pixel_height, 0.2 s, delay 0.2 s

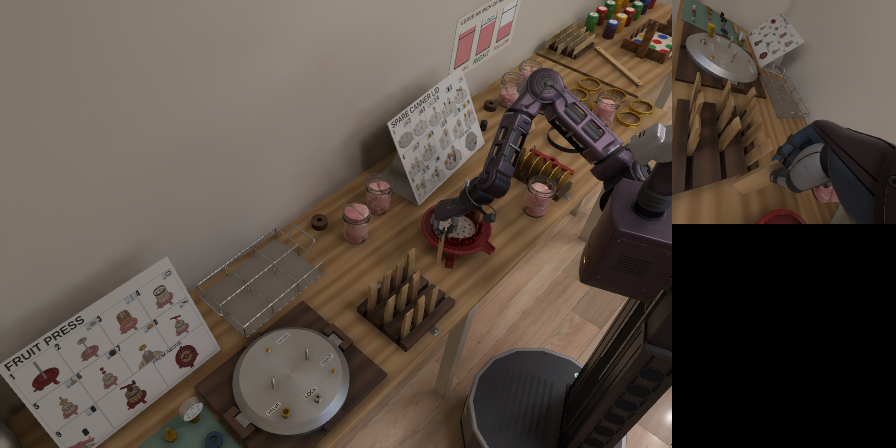R 285 1122 998, 0 100 0, -100 0 8, 4, tips 13 31 105, 20 47 105, 6 46 106, -8 34 51, -18 34 46. Base. Camera 1331, 0 74 68, 100 0 0

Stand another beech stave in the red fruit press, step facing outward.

R450220221500448499496t500506498i500498499m499496498r500499501l500500500 B500500500
